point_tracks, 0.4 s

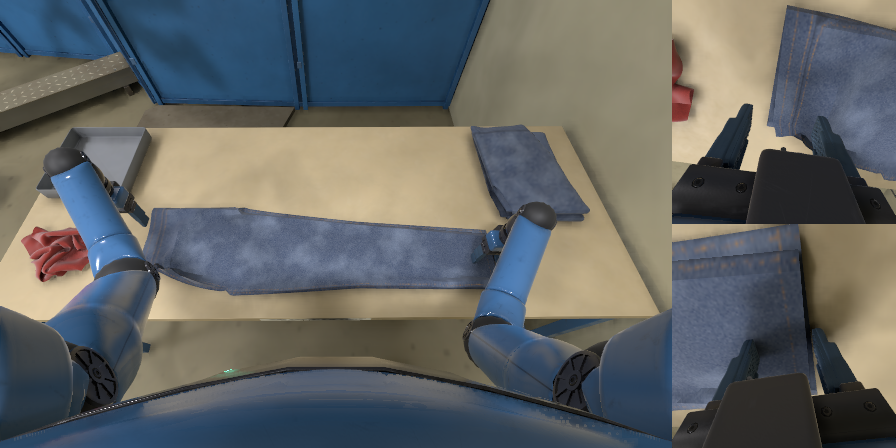R 435 98 890, -8 50 86, 100 4 7, 60. L -558 -10 836, 0 50 86, 100 0 0, 66. Base. Head 0 60. Camera 1641, 0 -50 -87
0: (509.2, 238.0, 0.786)
1: (472.3, 256.6, 0.887)
2: (499.0, 257.5, 0.893)
10: (99.7, 193.4, 0.732)
11: (144.8, 219.4, 0.836)
12: (113.0, 219.5, 0.836)
base: (0.000, 0.000, 0.000)
head: (0.000, 1.049)

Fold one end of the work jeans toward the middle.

0: (508.0, 238.8, 0.791)
1: (471.4, 257.2, 0.892)
2: (498.0, 258.0, 0.897)
10: (99.7, 193.4, 0.732)
11: (144.8, 219.4, 0.836)
12: (113.0, 219.4, 0.836)
head: (-0.002, 1.049)
